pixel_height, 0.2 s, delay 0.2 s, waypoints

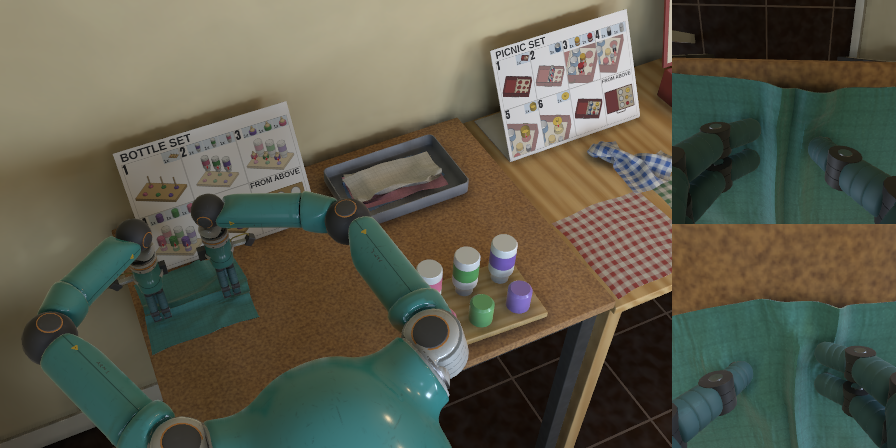R -328 1375 1120, 1 100 0, 36 0 -93, 41, tips 0 -30 145, 12 28 147, -12 28 146. L -476 1375 1056, 0 100 0, -36 0 93, 32, tips 0 25 146, 12 -23 146, -12 -24 147. Base. Camera 1405, -4 73 68, 100 6 0

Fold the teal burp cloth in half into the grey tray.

R227284015500500500501t500500500i500500500m500500500 L160309015501500500500t500500500i500500500m500500500 B500500500
